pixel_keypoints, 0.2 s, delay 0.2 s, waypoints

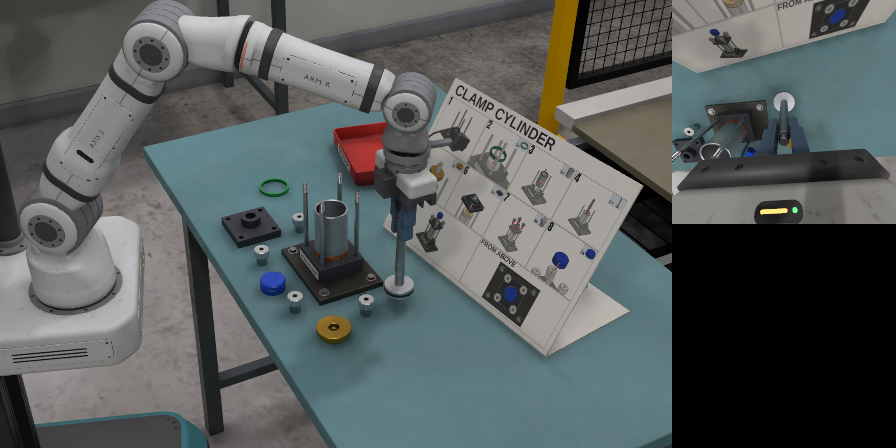R 104 7 1495, -1 81 58, 44 53 -73, 16. Camera 1027, 0 -81 -58

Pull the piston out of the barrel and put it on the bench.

R567431510561521506567530514
